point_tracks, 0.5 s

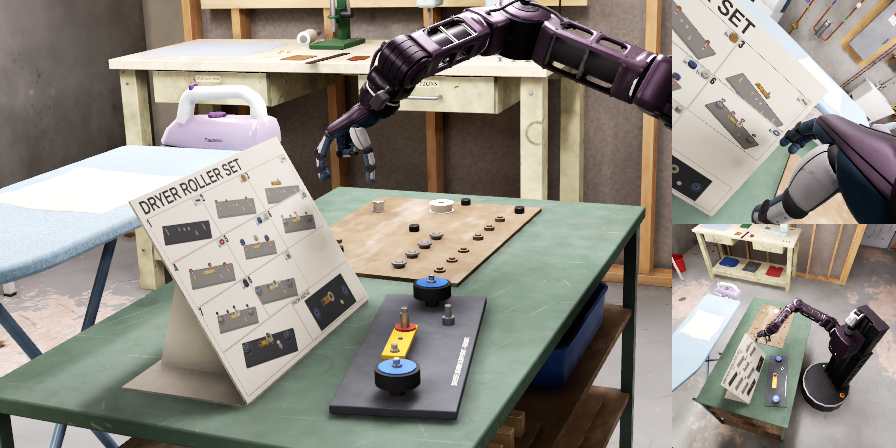R 18 -78 1755, 4 96 26, -89 -8 44, 67, tips 13 0 105, 20 79 105, 5 79 105, -8 34 55, -18 33 50. Base. Camera 609, -5 -96 -27
0: (343.0, 97.3, 1.723)
1: (371.4, 175.1, 1.736)
2: (321.7, 171.8, 1.774)
3: (0.013, 0.000, 0.105)
4: (0.020, 0.079, 0.105)
5: (0.005, 0.079, 0.105)
6: (-0.008, 0.034, 0.055)
7: (-0.018, 0.033, 0.050)
base: (0.000, 0.000, 0.000)

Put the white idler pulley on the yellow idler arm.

0: (346.5, 97.8, 1.851)
1: (368.7, 171.8, 1.854)
2: (330.9, 165.5, 1.913)
6: (-0.008, 0.035, 0.055)
7: (-0.017, 0.033, 0.050)
